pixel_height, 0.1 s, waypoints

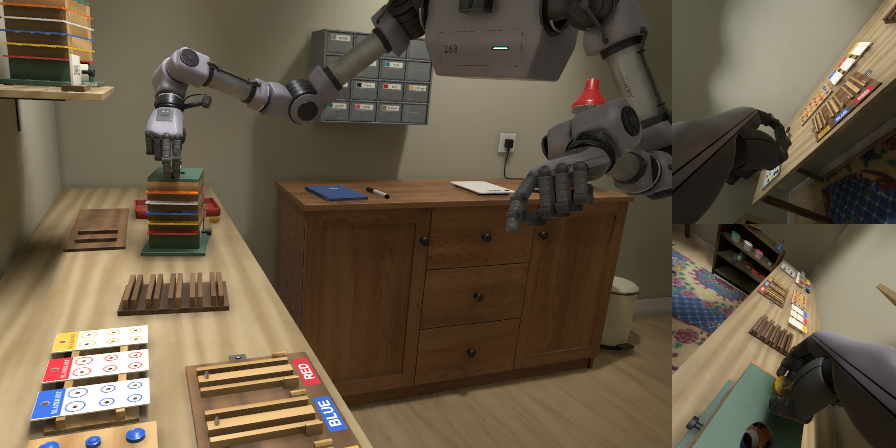R -349 206 1170, 0 100 2, 16 2 -99, 27, tips 15 26 124, 22 68 125, 5 69 125, -11 40 66, -27 37 60. L 284 176 646, -10 85 -51, 83 36 44, 0, tips 32 -78 94, 26 -110 121, 5 -40 64, -11 -38 59, -27 -36 54. Base. Camera 396, 1 26 97, 100 -5 0

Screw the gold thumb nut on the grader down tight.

R174169192499468499482t500504500i500497500m500498500r500500500l500500499 L550239220t500500500i500501500m500500501r500500500l500500500 B500500500
